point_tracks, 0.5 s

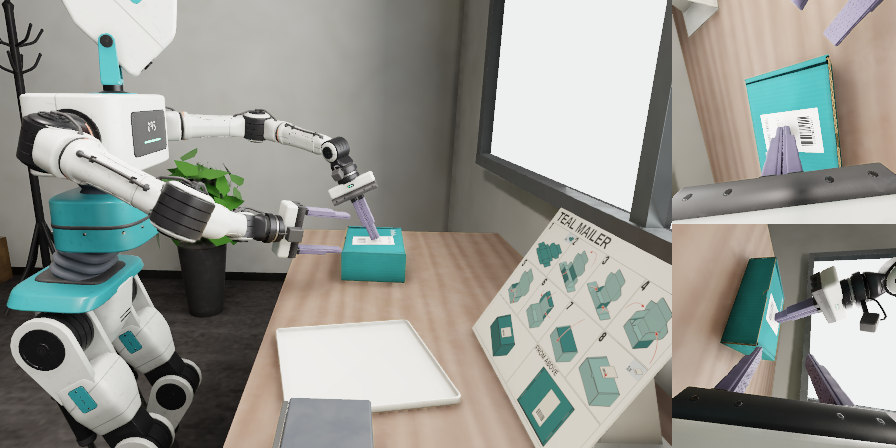R 10 22 1215, 87 6 50, 22 -94 -26, 80. L 106 30 1347, 42 90 10, -90 39 18, 0. Base. Camera 1249, 1 -97 -26
0: (295.6, 228.9, 1.155)
1: (334.4, 250.1, 1.228)
2: (343.3, 212.9, 1.202)
10: (355.2, 194.6, 1.335)
11: (369.7, 235.1, 1.349)
12: (376.2, 232.3, 1.345)
base: (0.000, 0.000, 0.000)

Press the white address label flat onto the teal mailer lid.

0: (295.6, 228.9, 1.155)
1: (334.4, 250.0, 1.228)
2: (343.3, 212.9, 1.202)
10: (343.6, 196.0, 1.340)
11: (357.1, 236.8, 1.354)
12: (365.3, 233.4, 1.349)
